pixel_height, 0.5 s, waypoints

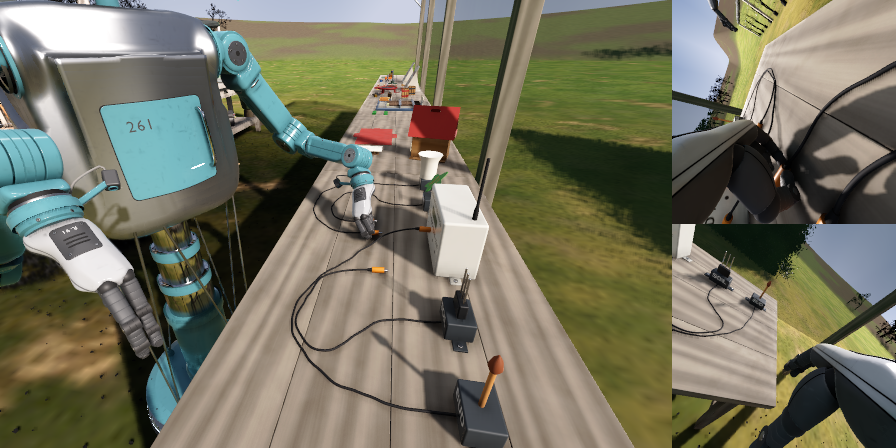R -271 297 284, 0 100 0, 80 0 -60, 96, tips 15 -12 123, 21 106 124, 4 106 125. L 94 450 727, 39 92 -9, 22 0 97, 2, tips 18 -34 106, 18 -58 108, 7 -43 69. Base. Camera 450, -1 49 87, 100 1 0

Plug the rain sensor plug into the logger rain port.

R127318153 L379222054509499499498t500497499i501505498m500499495
